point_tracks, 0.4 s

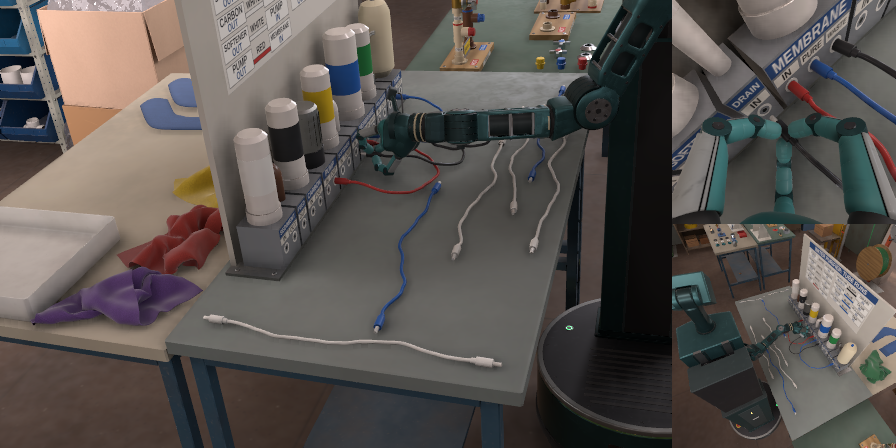R 80 -154 1866, -47 31 82, 85 42 33, 11, tips 0 -13 137, 13 7 137, -13 7 137. Base. Camera 850, -12 -86 -50
0: (400.8, 131.7, 1.767)
1: (365.5, 150.1, 1.861)
2: (377.3, 156.4, 1.871)
3: (0.000, -0.013, 0.137)
4: (0.013, 0.007, 0.137)
5: (-0.013, 0.007, 0.137)
base: (0.000, 0.000, 0.000)

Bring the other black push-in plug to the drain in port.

0: (395.4, 129.9, 1.768)
1: (362.5, 149.1, 1.864)
2: (370.0, 153.3, 1.870)
3: (0.000, -0.009, 0.135)
4: (-0.010, -0.006, 0.114)
5: (0.011, -0.007, 0.112)
